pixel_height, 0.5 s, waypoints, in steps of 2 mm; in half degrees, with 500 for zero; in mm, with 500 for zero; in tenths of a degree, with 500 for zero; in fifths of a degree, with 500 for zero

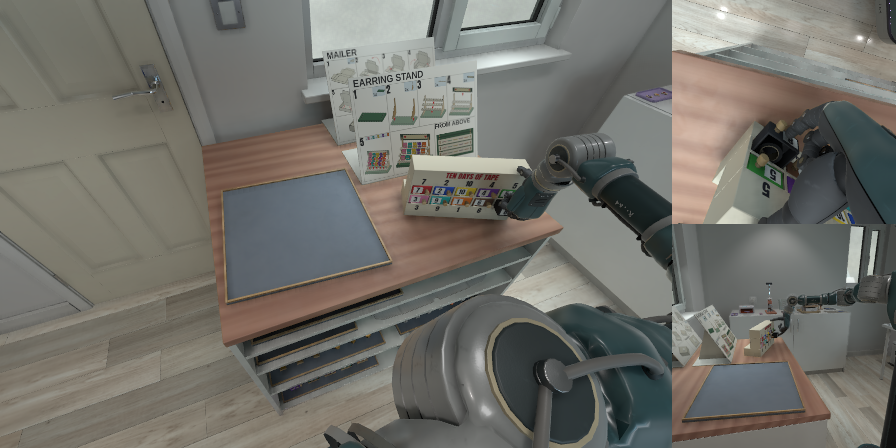R 435 487 536, 6 52 85, -4 86 -52, 68, tips 16 -13 122, 15 97 125, 6 44 74, -10 40 66, -21 39 60. Base. Head -50 48. Camera 1421, 0 74 67, 100 0 0

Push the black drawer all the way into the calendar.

R513195464507500499486t499522503i500500500m500500500l500500500 B500500500
